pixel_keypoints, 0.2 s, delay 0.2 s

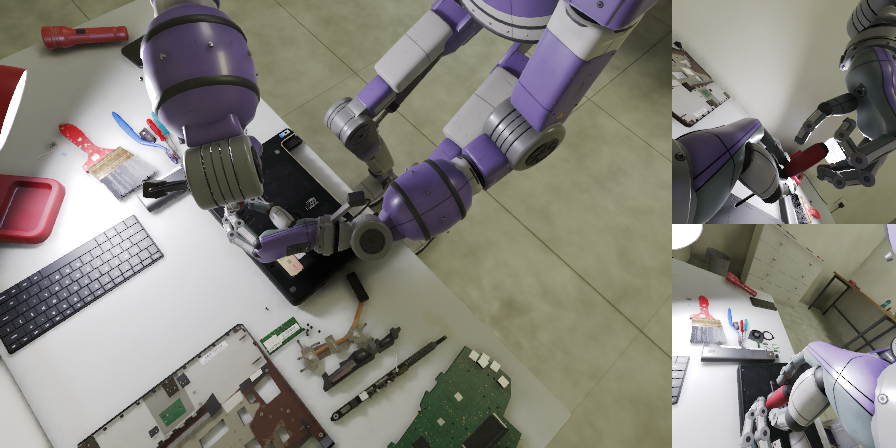R -152 -51 722, -8 49 87, -4 -87 48, 34, tips 15 22 124, 24 72 125, 6 71 125, -10 40 66. L -162 -25 766, -80 -56 24, 60 -67 45, 9, tips 15 -30 124, 21 -54 126, 4 -54 125, -10 -35 99. Base. Camera 788, 8 -45 -89

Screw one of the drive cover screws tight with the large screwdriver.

R388377499398462509399443489t501524494i499486498m500486497r500500498 L456539500406465501391486499t500501500i500500500m500500500r500500500 B500500500
